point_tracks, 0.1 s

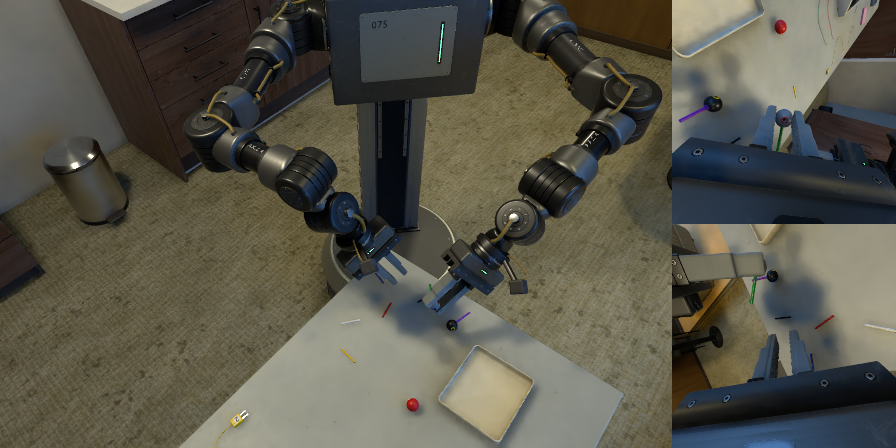R 117 97 935, 60 56 57, -71 70 6, 16. L 184 146 883, -65 71 27, -72 -46 -53, 22. Camera 868, -7 -67 -74
0: (359.9, 239.5, 0.866)
1: (401.3, 266.1, 0.934)
2: (388.2, 278.8, 0.936)
10: (481.9, 257.3, 0.850)
11: (427.3, 297.8, 0.872)
12: (441.0, 306.1, 0.894)

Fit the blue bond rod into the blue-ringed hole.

0: (361.1, 227.5, 0.886)
1: (397.0, 261.3, 0.952)
2: (383.3, 272.9, 0.950)
10: (484.8, 262.9, 0.843)
11: (429.1, 298.7, 0.881)
12: (435.8, 303.7, 0.890)
